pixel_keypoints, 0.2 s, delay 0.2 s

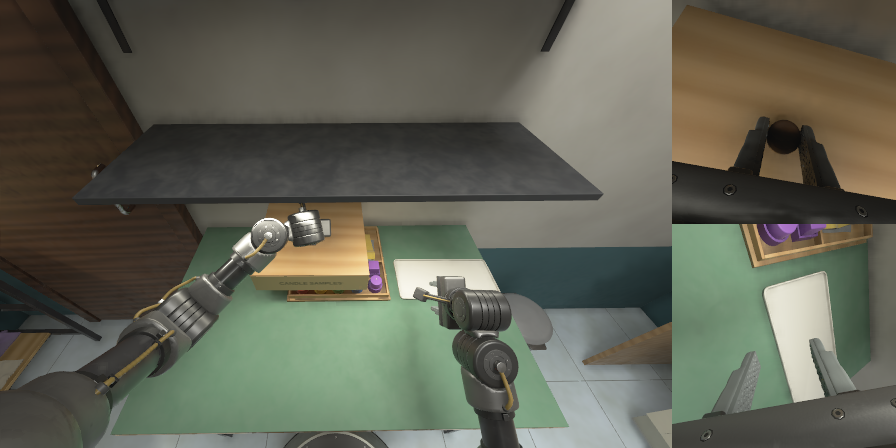R 261 190 663, 0 16 99, 0 -99 16, 52. L -72 13 769, -3 2 100, 100 -2 3, 31. Base. Head 0 46. Camera 1515, 0 -70 -72

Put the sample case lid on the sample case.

R619616499 L498506502500506502493506503 B500500500 E500500
